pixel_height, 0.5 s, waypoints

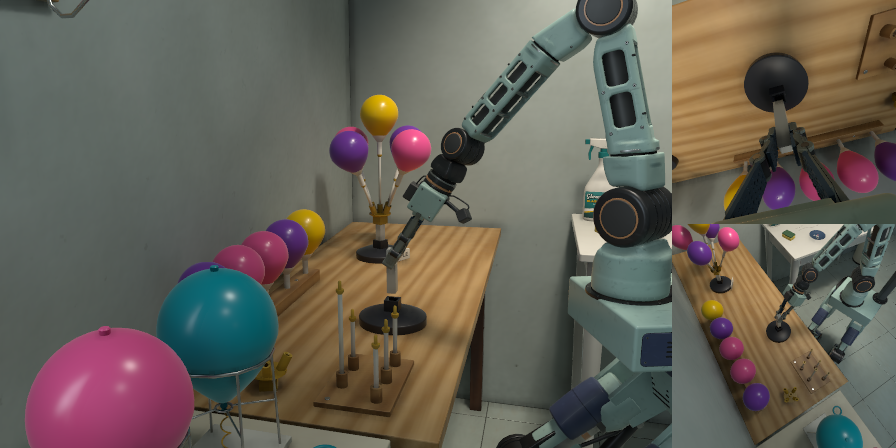R 115 367 1313, -49 86 16, -31 0 -95, 19. Base. Camera 517, -1 22 98, 100 3 0

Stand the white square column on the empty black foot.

R393262138500500500483 B500500500
